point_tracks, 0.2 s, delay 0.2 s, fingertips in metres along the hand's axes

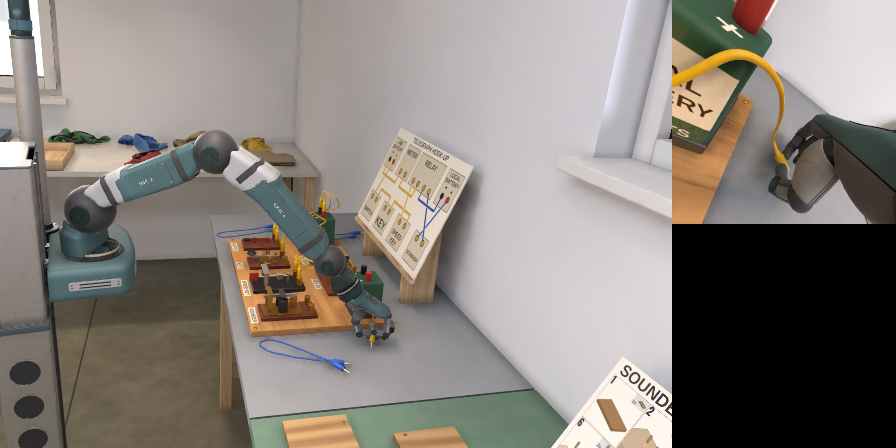R 90 285 1461, -4 95 32, 100 7 -7, 2, tips 18 34 106, 18 59 108, 7 44 71. Base. Camera 755, 7 -94 -33
0: (374.9, 295.1, 1.423)
1: (367.3, 339.4, 1.462)
2: (376.4, 340.1, 1.460)
3 thumb: (0.018, 0.034, 0.106)
4 index: (0.018, 0.059, 0.108)
5 middle: (0.007, 0.044, 0.071)
base: (0.000, 0.000, 0.000)

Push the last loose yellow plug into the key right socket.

0: (375.0, 294.3, 1.425)
1: (366.5, 338.5, 1.464)
2: (377.3, 339.4, 1.462)
3 thumb: (0.018, 0.031, 0.106)
4 index: (0.018, 0.062, 0.108)
5 middle: (0.007, 0.044, 0.070)
